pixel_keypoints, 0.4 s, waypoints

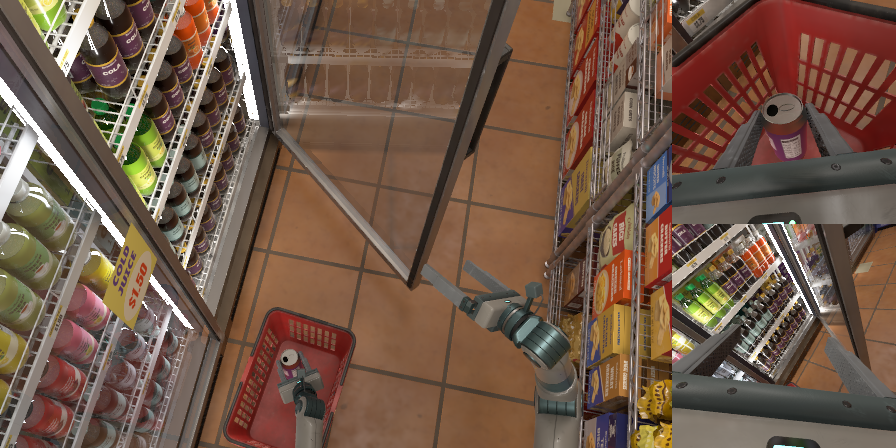R 239 96 1393, -58 -50 64, 75 -2 66, 128. L -145 434 2100, -28 -36 89, 93 -35 15, 65. Camera 2247, 0 -40 -91

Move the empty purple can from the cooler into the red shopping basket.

R653615500 L463737516465698515444711516
